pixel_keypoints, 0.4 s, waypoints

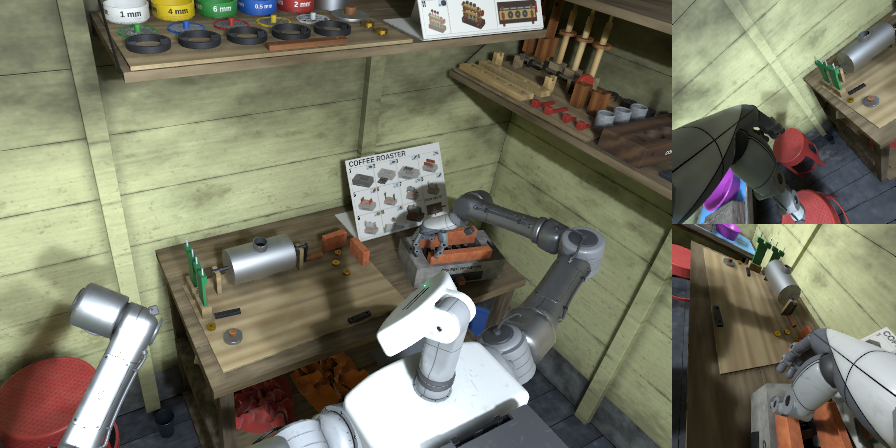R 292 91 1722, -7 81 58, -96 -22 20, 36, tips 14 25 134, 25 77 135, 7 77 136, -11 43 71. L -454 250 1120, -7 82 57, 48 53 -70, 104, tips 9 10 133, 25 -112 135, 7 -113 135, -11 -113 131. Base. Camera 1202, 7 -81 -58

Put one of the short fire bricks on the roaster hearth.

R577506485580551493561554478t500500500i500500500m500500500r500500501 L270616500287711500275650500 B500500500
